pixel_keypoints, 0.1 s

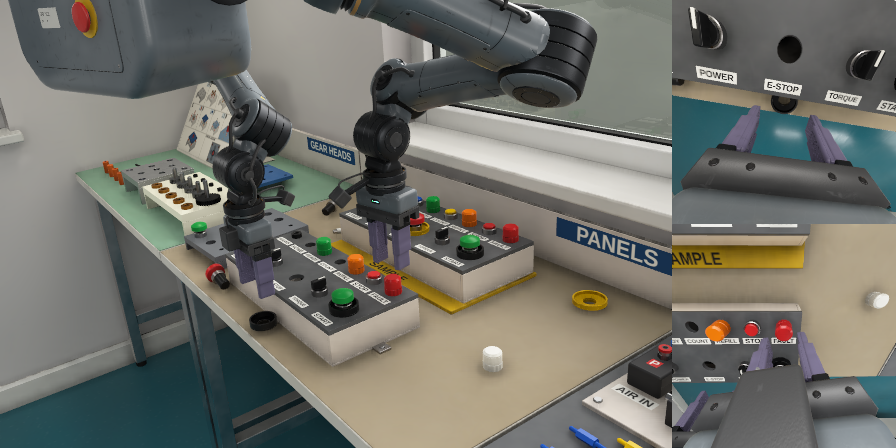R 92 55 1103, 10 92 38, 68 21 -70, 38. L -140 103 1163, 10 92 37, 53 27 -80, 65. Base. Camera 601, -10 -92 -37

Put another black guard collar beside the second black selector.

L411497503432604503411580503
